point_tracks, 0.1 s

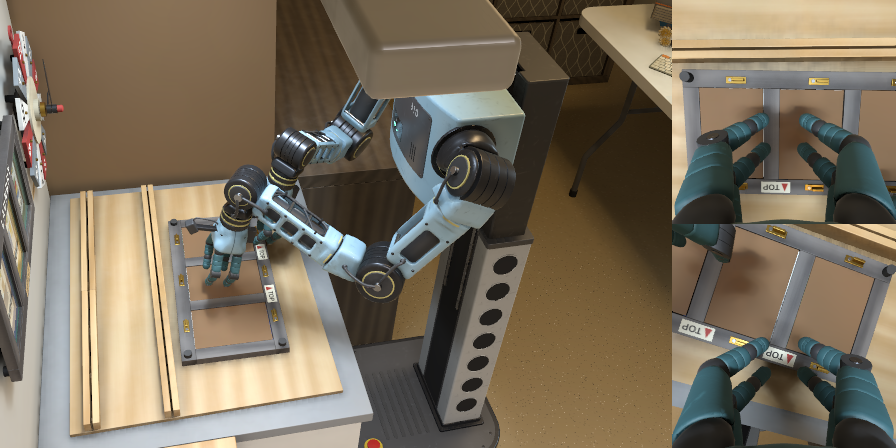R -168 18 1728, -38 78 50, -51 -63 59, 29, tips 19 -23 131, 19 22 131, -19 23 131, -19 -23 131. L -241 98 1614, -33 76 56, -23 -64 73, 30, tips 19 23 131, 19 -23 131, -19 -23 131, -19 23 131. Base. Camera 1233, 6 -76 -65
0: (277.1, 186.9, 1.668)
1: (263.1, 238.3, 1.713)
2: (252.8, 224.0, 1.742)
3: (0.019, -0.023, 0.131)
4: (0.019, 0.022, 0.131)
5: (-0.019, 0.023, 0.131)
6: (-0.019, -0.023, 0.131)
10: (231.2, 226.6, 1.547)
11: (214.8, 262.9, 1.633)
12: (217.6, 279.8, 1.596)
13: (0.019, 0.023, 0.131)
14: (0.019, -0.023, 0.131)
15: (-0.019, -0.023, 0.131)
16: (-0.019, 0.023, 0.131)
base: (0.000, 0.000, 0.000)

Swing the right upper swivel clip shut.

0: (274.6, 176.7, 1.692)
1: (259.5, 228.0, 1.733)
2: (253.1, 214.3, 1.768)
3: (0.019, -0.024, 0.131)
4: (0.019, 0.023, 0.131)
5: (-0.019, 0.022, 0.130)
10: (228.9, 227.7, 1.580)
11: (213.9, 262.9, 1.667)
12: (216.5, 279.6, 1.631)
